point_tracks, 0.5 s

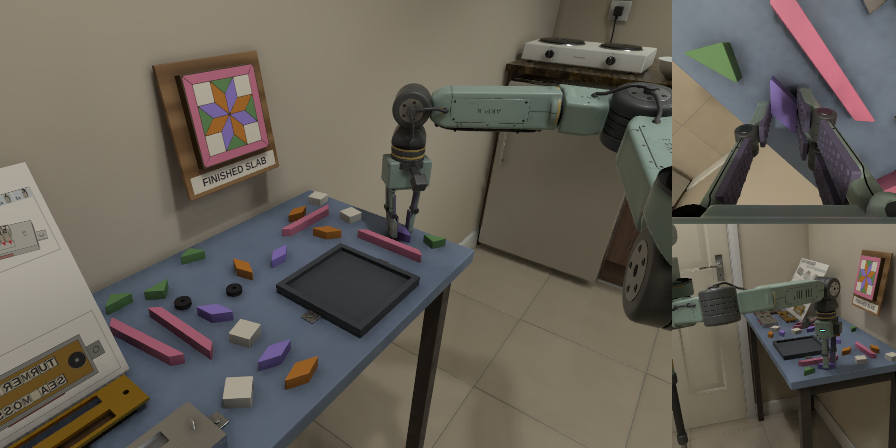R 134 1 954, -2 87 49, -98 8 -17, 24. Base. Camera 486, 2 -88 -48
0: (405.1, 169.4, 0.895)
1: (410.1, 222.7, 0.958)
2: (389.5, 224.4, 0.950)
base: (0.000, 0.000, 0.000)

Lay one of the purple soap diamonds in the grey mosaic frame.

0: (405.7, 158.9, 0.879)
1: (409.0, 214.0, 0.940)
2: (391.2, 215.3, 0.934)
